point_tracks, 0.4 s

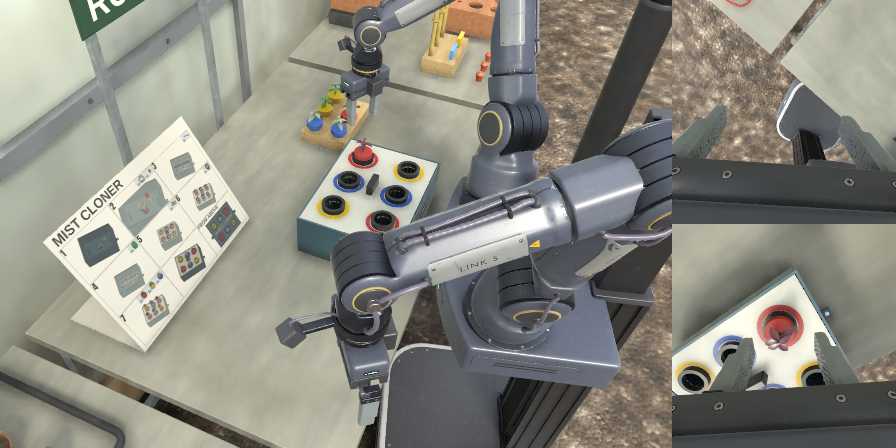R 63 -261 1366, -4 69 72, 78 -44 46, 58. L 25 206 774, -3 69 72, -22 -71 67, 110. Base. Camera 1025, 3 -69 -72
0: (364.8, 69.4, 1.279)
1: (348.7, 119.6, 1.348)
2: (373.3, 108.3, 1.383)
10: (358.8, 325.1, 0.688)
11: (342.6, 334.8, 0.818)
12: (366.1, 419.9, 0.731)
base: (0.000, 0.000, 0.000)

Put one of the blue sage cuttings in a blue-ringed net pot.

0: (350.8, 58.9, 1.367)
1: (336.0, 106.9, 1.435)
2: (360.9, 96.1, 1.471)
10: (358.3, 324.3, 0.689)
11: (342.2, 334.2, 0.819)
12: (365.7, 419.1, 0.731)
